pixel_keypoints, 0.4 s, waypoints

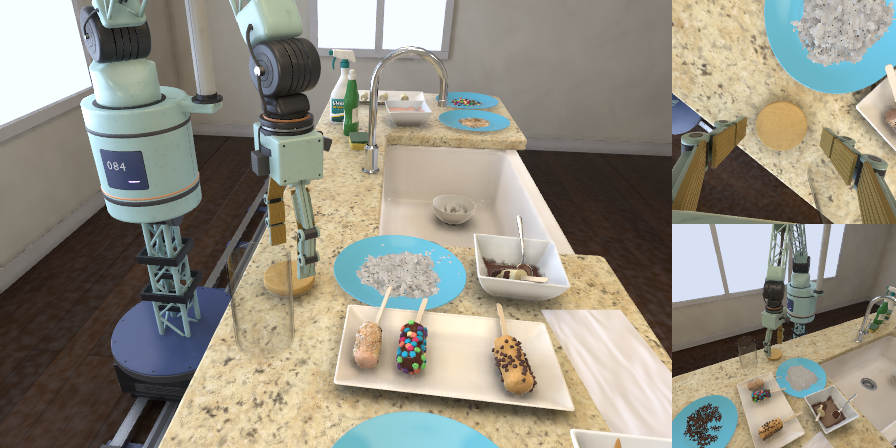R -85 52 919, -1 89 46, 47 42 -78, 122. Camera 577, 0 -87 -49

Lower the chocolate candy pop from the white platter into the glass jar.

R491417495468498461503528484
